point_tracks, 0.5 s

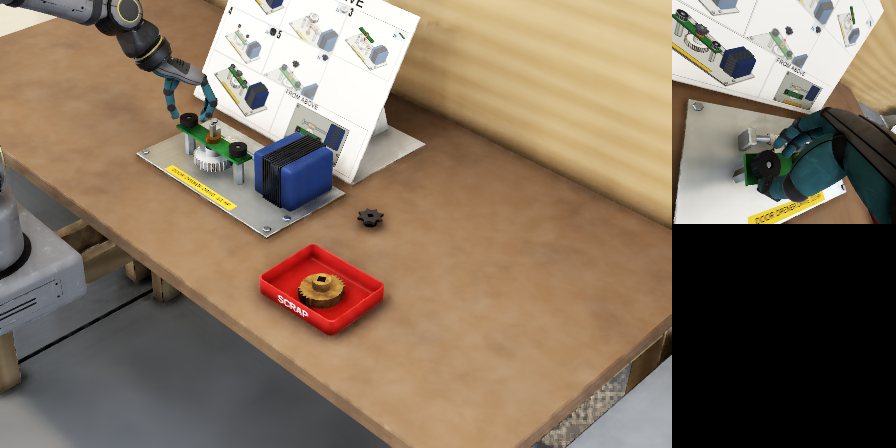R -250 -190 1914, -3 81 58, 100 2 4, 34, tips 13 16 105, 20 63 106, 5 62 105. Base. Camera 1058, 2 -81 -58
0: (185.5, 48.5, 1.844)
1: (172.6, 111.6, 1.913)
2: (204.5, 112.2, 1.915)
3: (0.013, 0.016, 0.105)
4: (0.020, 0.063, 0.106)
5: (0.005, 0.062, 0.105)
base: (0.000, 0.000, 0.000)

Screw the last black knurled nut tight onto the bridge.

0: (184.9, 48.9, 1.845)
1: (176.8, 118.0, 1.898)
2: (200.6, 106.6, 1.932)
5: (0.005, 0.062, 0.106)
